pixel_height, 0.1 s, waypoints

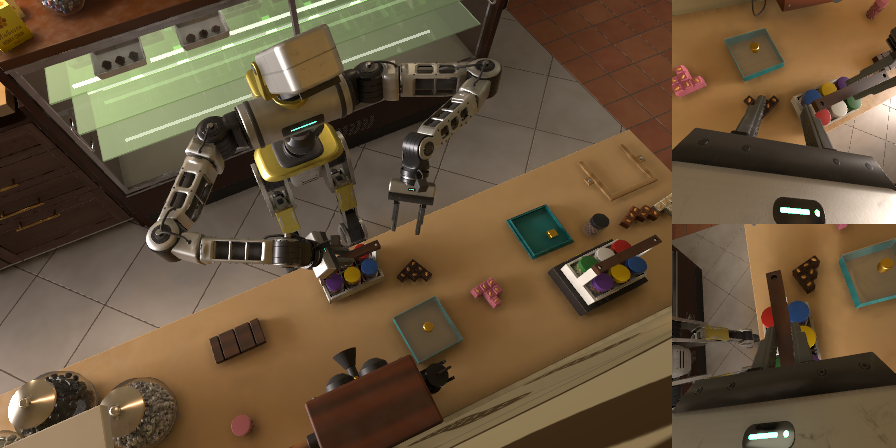R -40 1023 436, 62 75 25, 39 -1 -92, 21. L 115 978 492, -14 71 -69, -98 0 20, 50. Base. Camera 1165, -6 89 46, 100 7 0

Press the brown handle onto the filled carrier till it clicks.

R345255144500500502489 L405227187 B500500500
